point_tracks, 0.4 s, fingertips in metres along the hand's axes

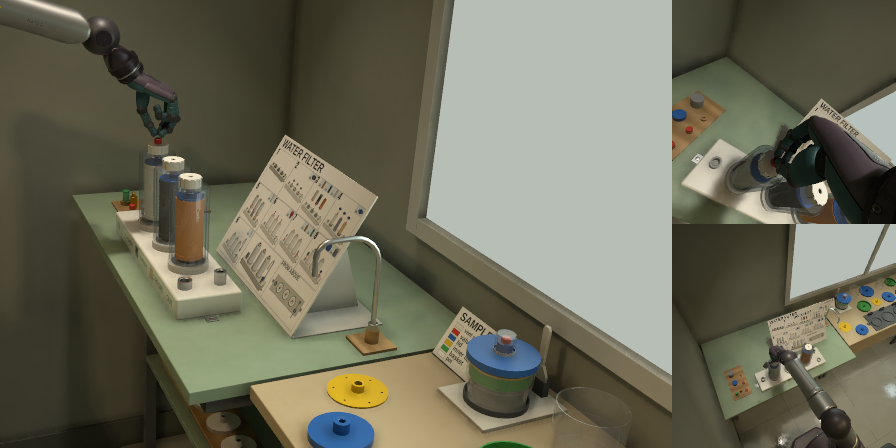R -381 -199 1803, -5 93 37, 90 -12 43, 0, tips 15 41 122, 23 54 124, 6 54 123, -10 40 63, -21 39 58. Base. Camera 744, 8 -93 -35
0: (155.0, 74.1, 1.759)
1: (151.8, 130.3, 1.799)
2: (161.0, 129.6, 1.808)
3 thumb: (0.015, 0.041, 0.122)
4 index: (0.023, 0.054, 0.124)
5 middle: (0.006, 0.054, 0.123)
6 ring: (-0.010, 0.040, 0.063)
7 little: (-0.021, 0.039, 0.058)
base: (0.000, 0.000, 0.000)

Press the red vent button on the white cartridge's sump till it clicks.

0: (155.0, 77.5, 1.762)
1: (150.7, 133.5, 1.801)
2: (161.9, 132.7, 1.811)
3 thumb: (0.015, 0.035, 0.124)
4 index: (0.023, 0.056, 0.126)
5 middle: (0.006, 0.057, 0.126)
6 ring: (-0.010, 0.040, 0.066)
7 little: (-0.021, 0.039, 0.059)
